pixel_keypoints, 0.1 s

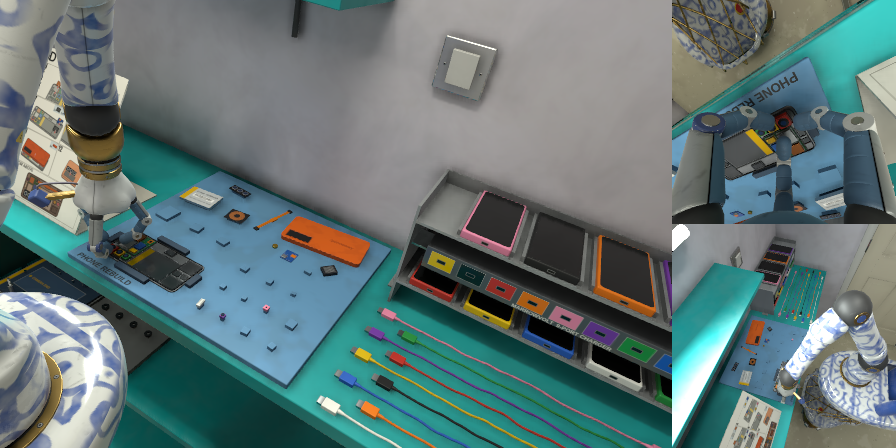R -394 36 791, -17 80 57, -2 -58 81, 24, tips 0 -20 133, 17 10 133, -17 10 133. Base. Camera 1375, 17 -80 -57

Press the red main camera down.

R268444500273539506280522494t500506500i495497500m505498500 B500500500
